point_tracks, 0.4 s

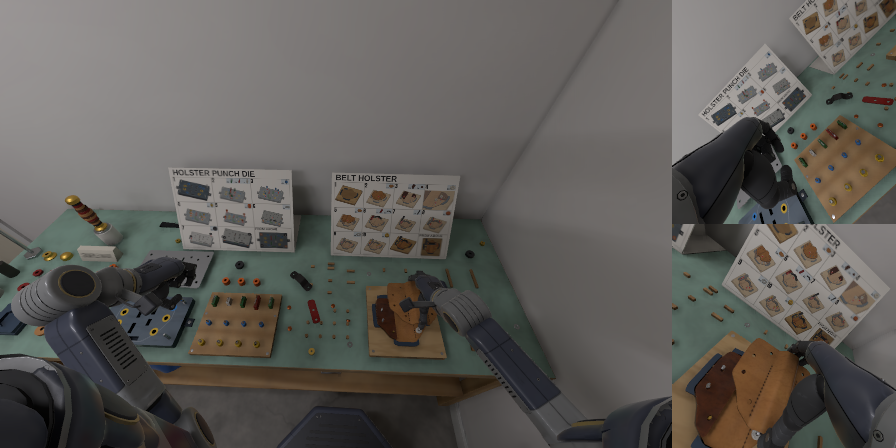R 230 222 718, -5 66 75, 3 -75 66, 96, tips 15 -22 118, 21 116 118, 5 114 121, -12 109 120, -28 107 101. L -351 159 581, 0 67 75, -24 72 -65, 11, tips 17 -29 106, 17 -65 108, 6 -44 74, -10 -40 66, -22 -39 59. Base. Head 3 48. Camera 768, 0 -67 -74
0: (429.1, 280.3, 0.627)
1: (419.1, 321.0, 0.680)
2: (411.7, 282.2, 0.756)
3: (0.015, -0.022, 0.118)
4: (0.021, 0.116, 0.118)
5: (0.005, 0.114, 0.121)
6: (-0.012, 0.109, 0.120)
7: (-0.028, 0.107, 0.101)
10: (156.3, 263.2, 0.492)
11: (179.8, 297.5, 0.572)
12: (188.1, 285.5, 0.591)
13: (0.017, -0.029, 0.106)
14: (0.017, -0.065, 0.108)
15: (0.006, -0.044, 0.074)
16: (-0.010, -0.040, 0.066)
17: (-0.022, -0.039, 0.059)
base: (0.000, 0.000, 0.000)
head: (0.052, 0.837)

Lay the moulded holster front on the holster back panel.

0: (417.3, 293.3, 0.624)
1: (408.2, 333.7, 0.675)
2: (402.0, 293.5, 0.752)
3: (0.015, -0.016, 0.120)
4: (0.020, 0.103, 0.123)
5: (0.004, 0.108, 0.123)
6: (-0.011, 0.109, 0.120)
10: (156.3, 263.2, 0.493)
11: (179.7, 297.5, 0.572)
12: (188.1, 285.5, 0.592)
16: (-0.010, -0.041, 0.065)
17: (-0.021, -0.039, 0.059)
head: (0.054, 0.838)
